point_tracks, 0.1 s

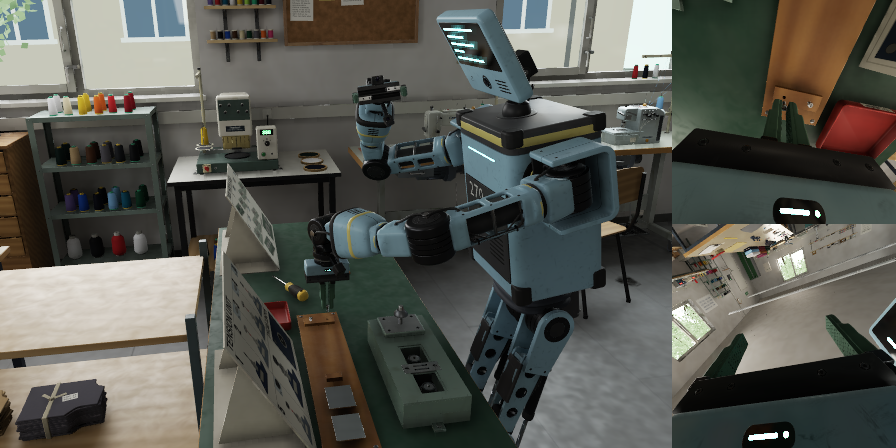R 111 -324 1426, -4 28 -96, 99 -12 -8, 110. L -23 209 1488, 1 94 34, -99 7 -15, 8. Base. Camera 1619, -2 -94 -34
0: (377.6, 91.5, 1.541)
1: (353.5, 98.0, 1.431)
2: (404.7, 90.7, 1.421)
10: (325.6, 260.4, 1.447)
11: (321.1, 302.8, 1.486)
12: (331.6, 301.9, 1.490)
base: (0.000, 0.000, 0.000)

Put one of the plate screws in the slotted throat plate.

0: (377.7, 91.5, 1.541)
1: (353.5, 98.1, 1.431)
2: (404.8, 90.7, 1.421)
10: (329.3, 256.4, 1.424)
11: (326.4, 299.3, 1.464)
12: (334.1, 298.9, 1.465)
